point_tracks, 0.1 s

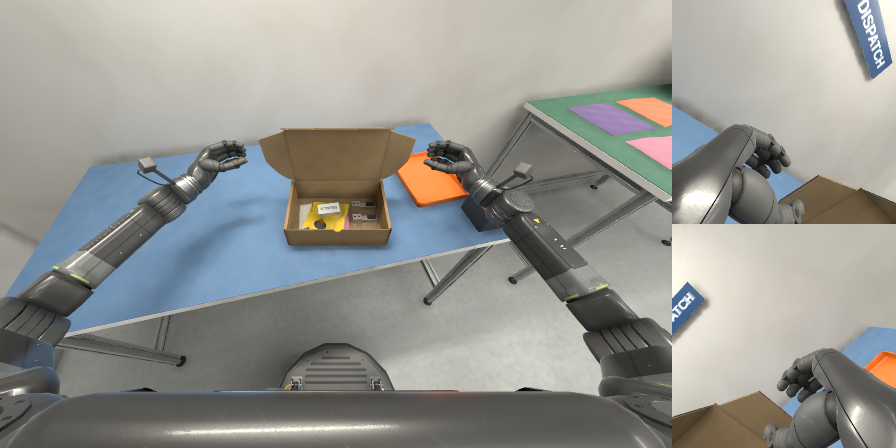R 253 -184 594, -92 -29 25, 37 -83 42, 40, tips 15 20 124, 21 74 125, 4 74 125, -12 75 121, -28 77 109. L -258 -189 605, 94 -27 20, 33 81 -49, 40, tips 15 -20 124, 21 -74 125, 4 -74 126, -13 -75 122, -28 -77 110. Base. Head 0 52. Camera 1391, 0 -60 -80
0: (479.6, 163.7, 0.564)
1: (428.3, 161.8, 0.582)
2: (432.6, 146.0, 0.607)
3: (0.015, 0.020, 0.124)
4: (0.021, 0.074, 0.125)
5: (0.004, 0.074, 0.125)
6: (-0.012, 0.075, 0.121)
7: (-0.028, 0.077, 0.109)
10: (191.9, 162.4, 0.581)
11: (240.8, 160.3, 0.591)
12: (238.1, 145.8, 0.620)
13: (0.015, -0.020, 0.124)
14: (0.021, -0.074, 0.125)
15: (0.004, -0.074, 0.126)
16: (-0.013, -0.075, 0.122)
17: (-0.028, -0.077, 0.110)
base: (0.000, 0.000, 0.000)
head: (-0.001, 0.901)

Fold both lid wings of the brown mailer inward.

0: (474.4, 161.1, 0.589)
1: (426.3, 157.9, 0.597)
2: (429.7, 143.4, 0.625)
3: (0.015, 0.019, 0.124)
7: (-0.028, 0.076, 0.109)
10: (196.9, 160.2, 0.592)
11: (244.5, 156.9, 0.599)
12: (241.3, 142.7, 0.628)
13: (0.015, -0.019, 0.124)
15: (0.004, -0.074, 0.125)
17: (-0.028, -0.076, 0.110)
